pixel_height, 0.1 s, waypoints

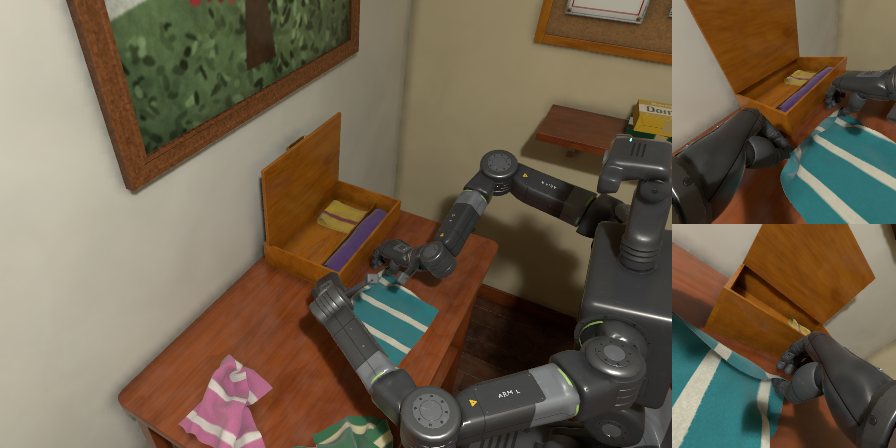R 129 960 1009, -25 93 28, -62 -37 69, 13, tips 15 33 124, 21 61 125, 4 61 125, -13 62 122, -28 64 109. L 25 907 846, 33 88 33, 43 17 -89, 0, tips 10 -43 125, 19 -47 124, 3 -50 128, -12 -47 122, -28 -49 109. Camera 982, 0 62 78, 100 0 0

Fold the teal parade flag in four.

R380268023500500500501t500500500i500500500m500500500r500500500l500500500 L344298075500500500501t508476490i501512494m501510495r500500500l501500500
